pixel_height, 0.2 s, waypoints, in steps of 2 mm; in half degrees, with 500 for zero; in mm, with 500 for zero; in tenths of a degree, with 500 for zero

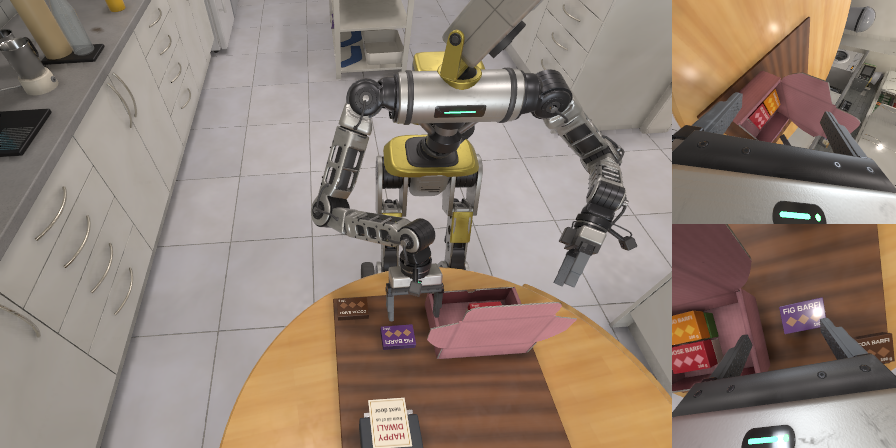R 154 851 415, 3 92 -40, -100 0 -7, 96. L 492 781 455, -44 57 -69, -31 -82 -48, 110. Base. Camera 1702, -3 78 63, 100 3 0

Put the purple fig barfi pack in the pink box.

R400317416503500500500 L564279461 B500500500
